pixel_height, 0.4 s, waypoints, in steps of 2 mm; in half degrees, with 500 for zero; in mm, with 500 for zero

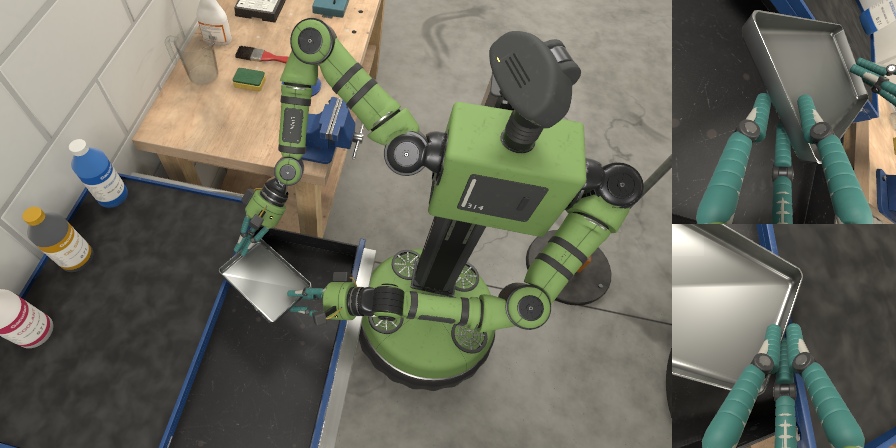R -223 1022 535, -53 64 -56, -74 -67 -6, 7. L -87 1046 413, -89 42 19, -34 -88 34, 29. Camera 2014, 0 86 51, 100 -1 0

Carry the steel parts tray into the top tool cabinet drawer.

R244250505500500498493 L300302494499500499471
